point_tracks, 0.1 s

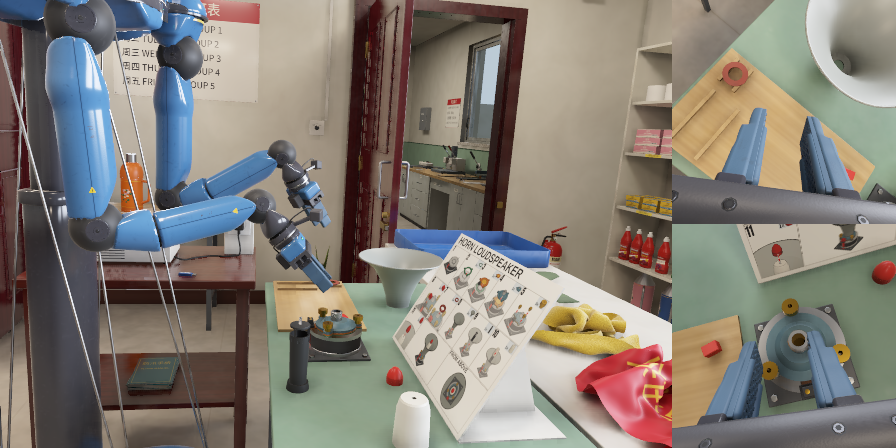R -26 129 1160, 63 75 21, 7 21 -98, 40. L -43 -9 1455, 44 78 45, 62 10 -78, 32. Base. Camera 493, 5 -98 -18
0: (288.7, 240.6, 1.136)
1: (322.8, 276.1, 1.190)
2: (323.9, 284.7, 1.131)
10: (299.6, 185.1, 1.401)
11: (325.2, 220.6, 1.435)
12: (314.4, 218.8, 1.475)
base: (0.000, 0.000, 0.000)

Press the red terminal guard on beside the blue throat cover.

0: (295.3, 248.9, 1.177)
1: (326.6, 281.1, 1.239)
2: (330.9, 289.7, 1.182)
10: (296.9, 179.7, 1.442)
11: (324.3, 211.9, 1.480)
12: (313.8, 210.5, 1.520)
